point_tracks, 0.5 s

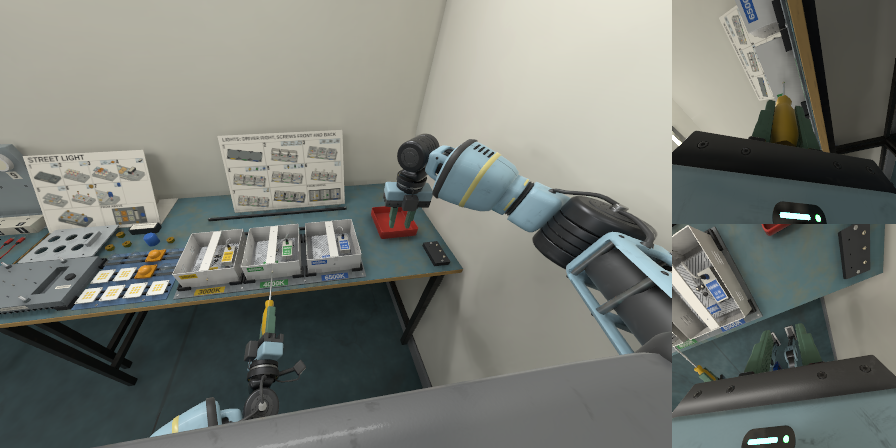R 181 -3 637, -1 75 66, 100 2 -1, 33. L -184 248 614, -13 -66 74, -52 68 52, 25. Base. Head -8 42. Camera 638, 0 -74 -67
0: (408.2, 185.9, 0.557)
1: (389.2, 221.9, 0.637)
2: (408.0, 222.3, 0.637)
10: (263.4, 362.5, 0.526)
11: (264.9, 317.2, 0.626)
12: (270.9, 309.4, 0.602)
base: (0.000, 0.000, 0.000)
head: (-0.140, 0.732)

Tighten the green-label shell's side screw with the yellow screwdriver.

0: (408.2, 185.9, 0.557)
1: (389.3, 221.9, 0.637)
2: (408.0, 222.3, 0.637)
10: (263.4, 361.5, 0.527)
11: (266.4, 314.4, 0.621)
12: (269.1, 310.9, 0.610)
head: (-0.141, 0.730)
